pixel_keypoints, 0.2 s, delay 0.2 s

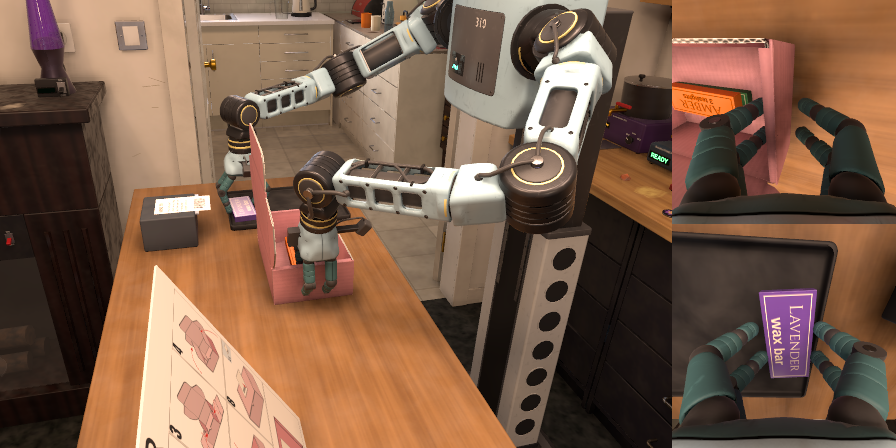R -218 -49 1295, -3 89 45, -96 10 -27, 56, tips 18 -34 131, 19 38 130, -19 39 130, -19 -26 131. L -40 97 964, -8 74 66, 24 66 -71, 28, tips 18 22 131, 19 -22 131, -19 -22 131, -19 21 131. Base. Camera 570, 1 -89 -45

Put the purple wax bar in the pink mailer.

R405396499419466497397469502t500512497i500478497m500478497r500520494 L480505500480597498473564502t500500500i500500499m500500500r500500500 B500500500
